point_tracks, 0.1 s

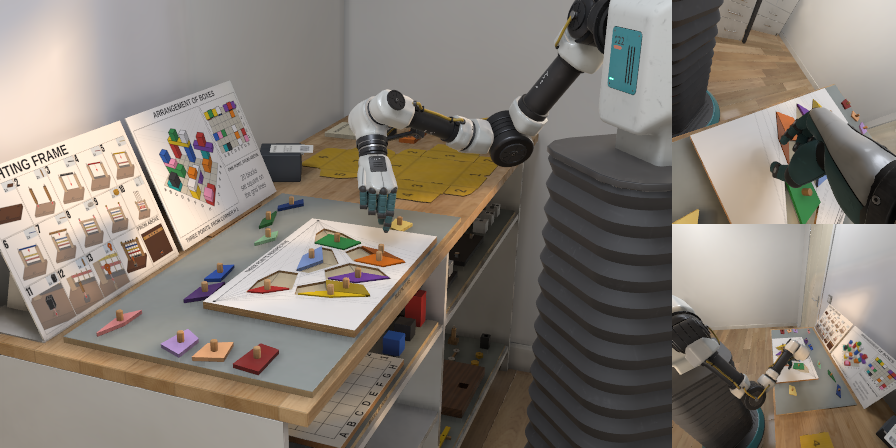R 99 -4 1839, -1 94 33, 14 33 -93, 17, tips 15 24 124, 15 70 126, 6 44 74, -10 40 66, -21 39 60. Base. Camera 1567, 0 -94 -34
0: (384.4, 165.0, 1.799)
1: (381.2, 218.2, 1.857)
2: (384.7, 224.1, 1.822)
3: (0.015, 0.024, 0.124)
4: (0.015, 0.070, 0.126)
5: (0.006, 0.044, 0.074)
6: (-0.010, 0.040, 0.066)
7: (-0.021, 0.039, 0.060)
base: (0.000, 0.000, 0.000)

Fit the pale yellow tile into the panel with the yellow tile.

0: (391.0, 157.6, 1.850)
1: (387.3, 209.5, 1.907)
2: (391.6, 215.2, 1.872)
4: (0.015, 0.069, 0.126)
